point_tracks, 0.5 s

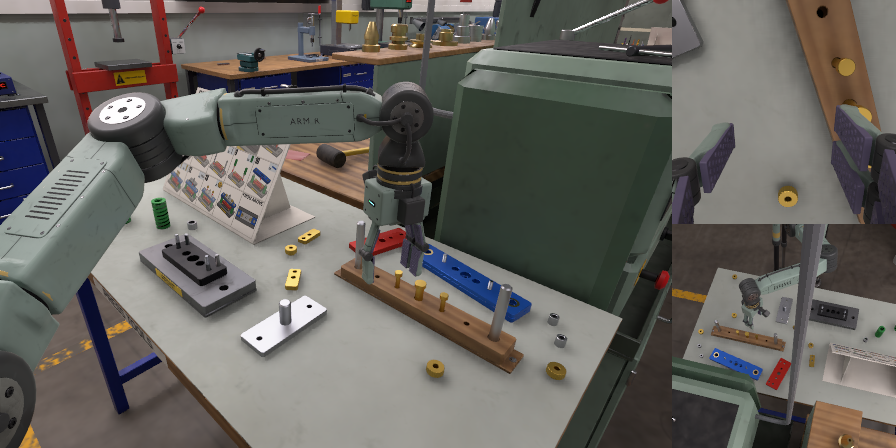R 87 68 670, -2 88 47, 90 -19 39, 68. Base. Camera 485, 2 -88 -47
0: (395.9, 197.4, 0.613)
1: (365.3, 272.3, 0.652)
2: (412.1, 259.7, 0.687)
base: (0.000, 0.000, 0.000)

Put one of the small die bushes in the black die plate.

0: (396.9, 198.0, 0.614)
1: (366.1, 272.8, 0.653)
2: (412.8, 260.3, 0.687)
base: (0.062, -0.062, 0.002)
